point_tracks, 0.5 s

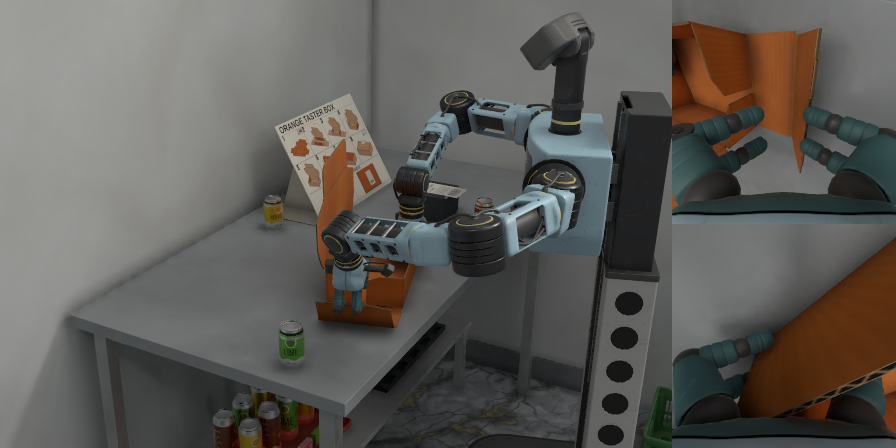R 183 100 2157, 0 92 40, -81 24 -54, 6, tips 19 -16 107, 19 6 107, -19 10 108, -19 -17 108. L 39 158 1833, 10 64 76, -19 76 -61, 33, tips 19 24 109, 19 -25 109, -19 -25 110, -19 24 109. Base. Camera 922, 0 -92 -38
0: (410.3, 219.0, 2.109)
1: (412.9, 262.1, 2.164)
2: (404.8, 264.8, 2.150)
3: (0.019, -0.016, 0.107)
4: (0.019, 0.006, 0.107)
5: (-0.019, 0.010, 0.108)
6: (-0.019, -0.017, 0.108)
10: (348.0, 263.5, 1.742)
11: (351.1, 308.2, 1.817)
12: (355.5, 287.6, 1.849)
13: (0.019, 0.024, 0.109)
14: (0.019, -0.025, 0.109)
15: (-0.019, -0.025, 0.110)
16: (-0.019, 0.024, 0.109)
base: (0.000, 0.000, 0.000)

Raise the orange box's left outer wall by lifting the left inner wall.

0: (410.1, 221.2, 2.112)
1: (412.2, 264.7, 2.165)
2: (406.1, 266.8, 2.154)
3: (0.019, -0.012, 0.104)
4: (0.019, -0.002, 0.100)
5: (-0.019, 0.001, 0.100)
6: (-0.019, -0.007, 0.101)
10: (343.9, 288.4, 1.724)
11: (348.2, 330.0, 1.805)
12: (352.6, 307.5, 1.835)
13: (0.019, 0.026, 0.110)
16: (-0.019, 0.026, 0.110)
